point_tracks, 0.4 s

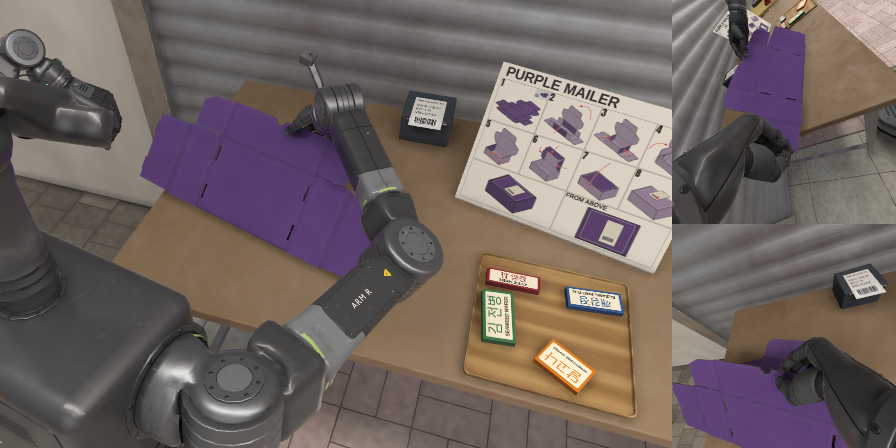R -92 -189 1129, -74 30 60, 51 -34 79, 0, tips 17 45 121, 21 57 125, 4 54 123, -12 50 120, -27 56 109. L -486 -173 1157, -5 67 74, -100 -5 -2, 0, tips 16 -48 119, 23 -55 127, 4 -47 124, -12 -51 122, -27 -53 110. Base. Camera 1651, 1 -68 -74
0: (333.4, 104.9, 1.057)
1: (287.2, 131.1, 1.121)
2: (292.8, 129.1, 1.137)
3: (0.017, 0.045, 0.121)
4: (0.021, 0.057, 0.125)
5: (0.004, 0.054, 0.123)
6: (-0.012, 0.050, 0.120)
7: (-0.027, 0.056, 0.109)
10: (86.1, 91.4, 1.069)
11: (97.5, 140.0, 1.157)
12: (107.2, 140.4, 1.157)
13: (0.016, -0.048, 0.119)
14: (0.023, -0.055, 0.127)
15: (0.004, -0.047, 0.124)
16: (-0.012, -0.051, 0.122)
17: (-0.027, -0.053, 0.110)
base: (0.000, 0.000, 0.000)

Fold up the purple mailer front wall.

0: (322.3, 109.2, 0.976)
1: (273.1, 134.6, 1.043)
2: (278.6, 130.5, 1.058)
3: (0.016, 0.073, 0.105)
4: (0.019, 0.032, 0.112)
5: (0.005, 0.049, 0.121)
6: (-0.012, 0.048, 0.120)
7: (-0.027, 0.055, 0.108)
10: (70.4, 96.2, 1.035)
11: (84.1, 145.9, 1.124)
12: (93.9, 146.6, 1.123)
13: (0.013, -0.044, 0.121)
14: (0.023, -0.053, 0.126)
15: (0.004, -0.049, 0.125)
17: (-0.028, -0.053, 0.110)
